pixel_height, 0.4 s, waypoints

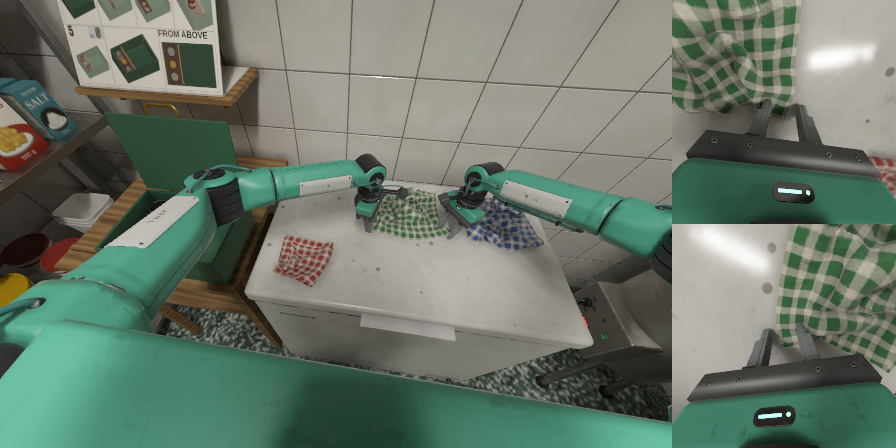R 348 636 473, -16 98 -9, -45 1 89, 36. L 112 634 497, 13 99 -6, -43 0 -90, 36. Base. Head 9 52. Camera 653, 0 79 62, 100 0 0

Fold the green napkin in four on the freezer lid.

R444230012500500500500 L370224015500500500500 B500500500
